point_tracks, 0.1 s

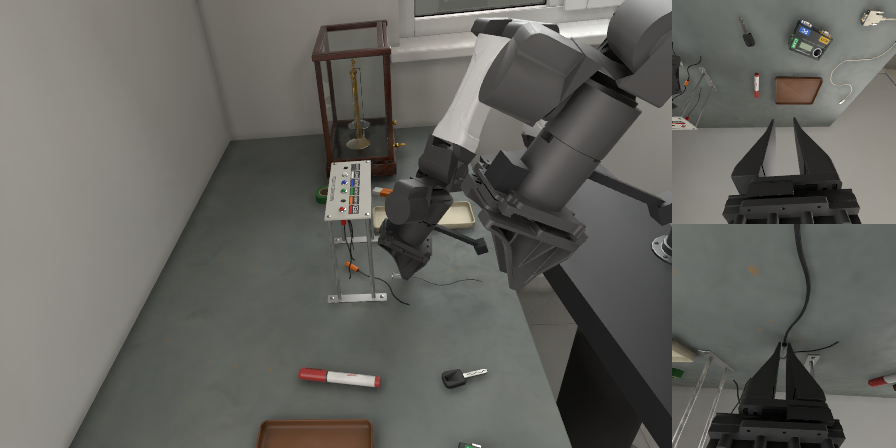R 143 99 948, -40 69 60, -15 59 -79, 9. L 190 52 503, -40 76 50, 9 58 -81, 25. Camera 1445, -11 -81 -58
0: (438.2, 231.6, 0.877)
1: (406.6, 267.7, 0.960)
2: (406.1, 277.4, 0.937)
10: (589.7, 180.3, 0.443)
11: (522.5, 286.2, 0.485)
12: (505.7, 258.2, 0.521)

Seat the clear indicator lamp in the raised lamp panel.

0: (441.6, 229.2, 0.873)
1: (410.4, 264.5, 0.959)
2: (409.0, 273.0, 0.939)
10: (590.0, 180.2, 0.443)
11: (522.7, 286.2, 0.485)
12: (505.9, 258.1, 0.521)
